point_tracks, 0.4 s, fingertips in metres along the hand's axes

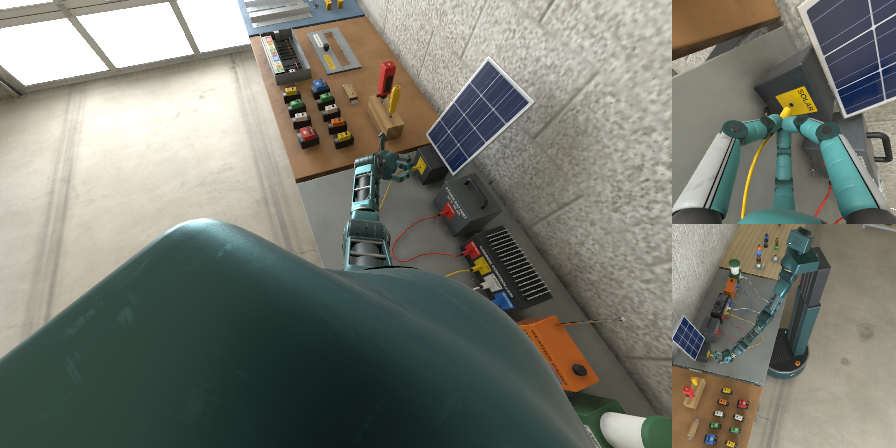R 255 -197 881, 85 0 53, 45 51 -73, 1, tips 0 -11 152, 5 3 150, -9 5 152. Base. Head 41 64. Camera 769, 0 -44 -90
0: (381.5, 163.3, 0.818)
1: (405.0, 166.4, 0.889)
2: (409.0, 168.5, 0.873)
3 thumb: (0.000, -0.011, 0.152)
4 index: (0.005, 0.003, 0.150)
5 middle: (-0.009, 0.005, 0.152)
base: (0.000, 0.000, 0.000)
head: (0.723, 1.120)

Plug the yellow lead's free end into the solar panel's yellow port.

0: (383.1, 163.0, 0.819)
1: (406.5, 166.3, 0.889)
2: (410.3, 168.2, 0.875)
3 thumb: (0.000, -0.006, 0.150)
4 index: (0.004, 0.002, 0.150)
5 middle: (-0.003, 0.002, 0.149)
